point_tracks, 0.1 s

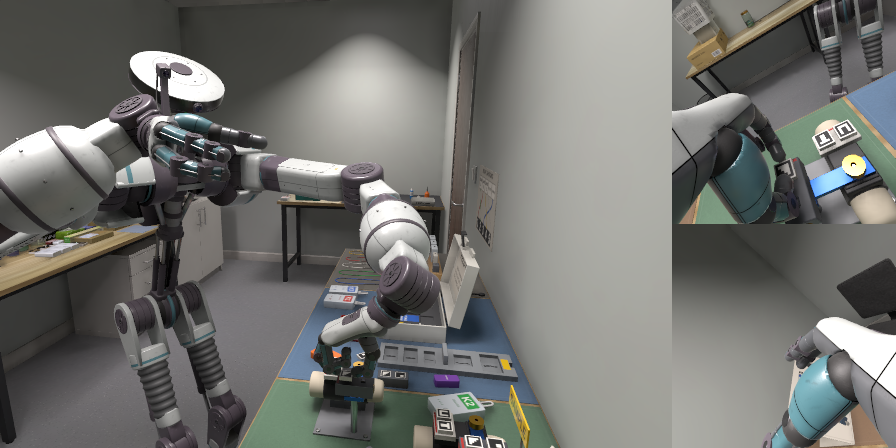R -137 -104 596, 97 21 -11, -18 34 -92, 119, tips 21 -14 152, 30 130 154, 6 130 155. L 18 309 859, 0 95 31, 99 4 -11, 9, tips 24 -36 134, 27 -76 136, 9 -56 79. Base. Camera 626, 0 -97 -22
0: (158.9, 133.5, 0.609)
1: (255.3, 141.4, 0.660)
2: (216.2, 159.4, 0.532)
3: (0.021, -0.014, 0.152)
4: (0.030, 0.130, 0.154)
5: (0.006, 0.130, 0.155)
10: (344.5, 323.3, 0.822)
11: (351.0, 375.9, 0.857)
12: (336.6, 374.8, 0.861)
13: (0.024, -0.036, 0.134)
14: (0.027, -0.076, 0.136)
15: (0.009, -0.056, 0.079)
base: (0.000, 0.000, 0.000)

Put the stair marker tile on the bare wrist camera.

0: (159.1, 133.4, 0.609)
1: (255.4, 141.3, 0.660)
2: (216.4, 159.3, 0.532)
10: (344.6, 325.2, 0.824)
11: (348.9, 377.6, 0.859)
12: (339.1, 376.8, 0.861)
13: (0.025, -0.045, 0.131)
14: (0.028, -0.067, 0.132)
